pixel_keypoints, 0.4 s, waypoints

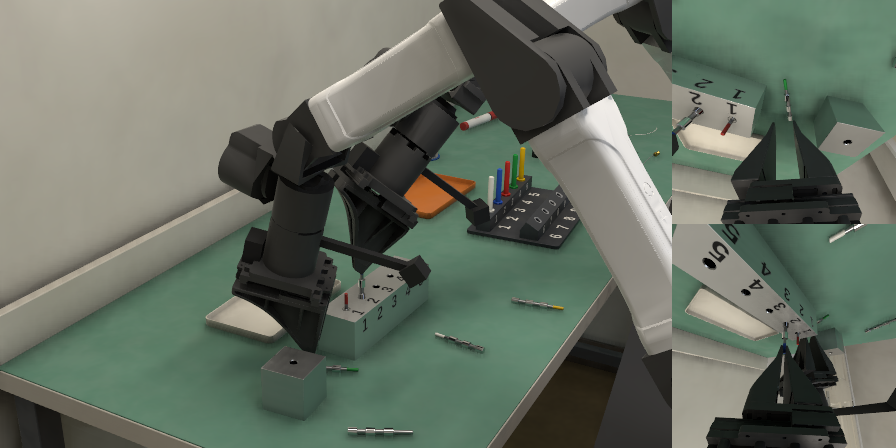R 31 45 1084, -60 79 13, 29 37 -89, 3. L -25 127 1037, -20 83 52, -17 49 -85, 24. Camera 1354, -1 -92 -39

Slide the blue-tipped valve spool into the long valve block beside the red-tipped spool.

R588450504524568503529577507 L498536500473686500480651500
